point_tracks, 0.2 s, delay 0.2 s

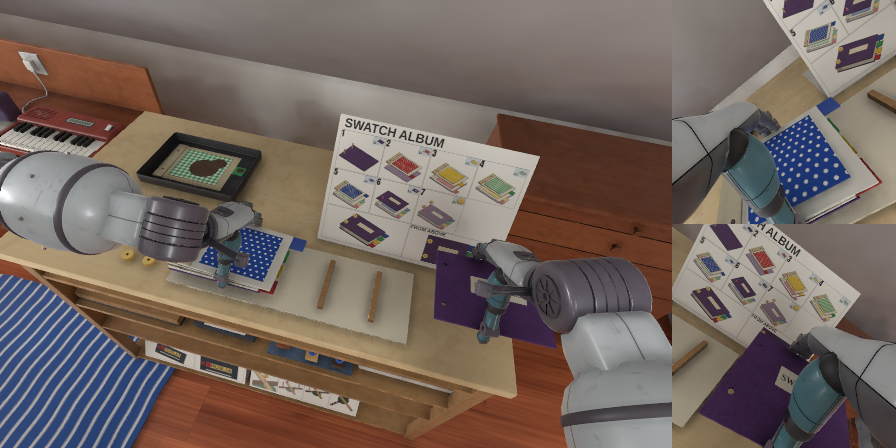R 269 130 620, -7 64 77, 23 -74 64, 119, tips 22 -24 145, 30 140 147, 6 136 151. L -209 57 725, -12 60 79, -24 76 -61, 119, tips 21 22 147, 31 -138 149, 6 -137 151. Base. Camera 672, 7 -63 -77
0: (511.1, 256.8, 0.528)
1: (482.2, 328.2, 0.576)
2: (478.5, 262.6, 0.664)
3: (0.022, -0.024, 0.145)
4: (0.030, 0.140, 0.147)
5: (0.006, 0.136, 0.151)
10: (231.5, 215.4, 0.630)
11: (224.4, 276.8, 0.683)
12: (251.3, 225.0, 0.767)
13: (0.021, 0.022, 0.147)
14: (0.031, -0.138, 0.149)
15: (0.006, -0.137, 0.151)
base: (0.000, 0.000, 0.000)

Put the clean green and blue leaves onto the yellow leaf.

0: (511.3, 256.7, 0.528)
1: (482.4, 328.2, 0.575)
2: (478.6, 262.5, 0.664)
3: (0.020, -0.020, 0.146)
4: (0.029, 0.128, 0.151)
5: (0.006, 0.130, 0.152)
10: (229.0, 215.3, 0.632)
11: (224.8, 277.2, 0.685)
12: (251.5, 225.4, 0.769)
13: (0.021, 0.014, 0.149)
14: (0.030, -0.124, 0.153)
15: (0.006, -0.129, 0.152)
